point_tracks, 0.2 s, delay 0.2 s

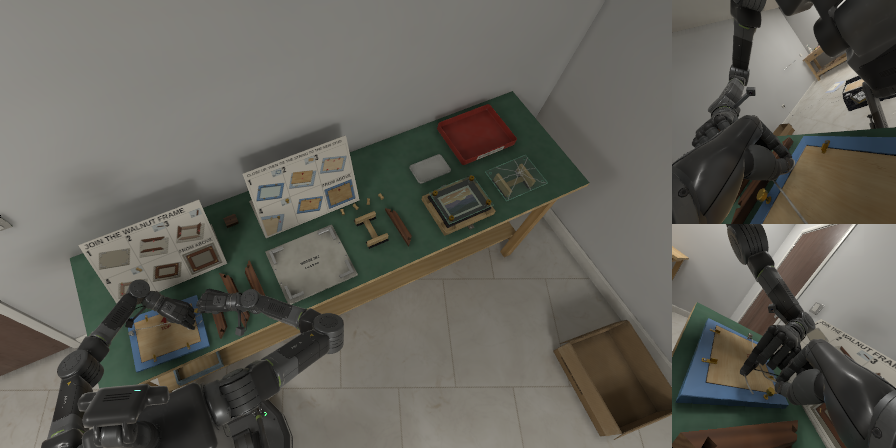R -477 307 1669, -58 34 74, -81 -32 -49, 0, tips 15 42 125, 17 51 126, 6 45 63, -10 43 56, -22 42 51. L -515 366 1674, 41 57 71, -82 -9 56, 0, tips 15 -41 125, 17 -50 125, 6 -45 63, -10 -43 56, -22 -42 51. Base. Camera 1709, 1 -46 -89
0: (214.0, 302.3, 1.580)
1: (203.4, 310.1, 1.674)
2: (198.1, 308.8, 1.664)
3: (0.015, 0.042, 0.125)
4: (0.017, 0.051, 0.126)
5: (0.006, 0.045, 0.063)
6: (-0.010, 0.043, 0.056)
7: (-0.022, 0.042, 0.051)
10: (168.1, 310.8, 1.589)
11: (188.7, 325.1, 1.679)
12: (192.3, 326.3, 1.668)
13: (0.015, -0.041, 0.125)
14: (0.017, -0.050, 0.125)
15: (0.006, -0.045, 0.063)
16: (-0.010, -0.043, 0.056)
17: (-0.022, -0.042, 0.051)
base: (0.000, 0.000, 0.000)

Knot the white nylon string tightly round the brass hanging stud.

3: (0.016, 0.054, 0.120)
4: (0.019, 0.039, 0.121)
10: (166.3, 314.4, 1.583)
11: (188.4, 323.8, 1.682)
12: (192.3, 324.7, 1.672)
13: (0.016, -0.056, 0.120)
14: (0.019, -0.039, 0.121)
17: (-0.021, -0.041, 0.051)
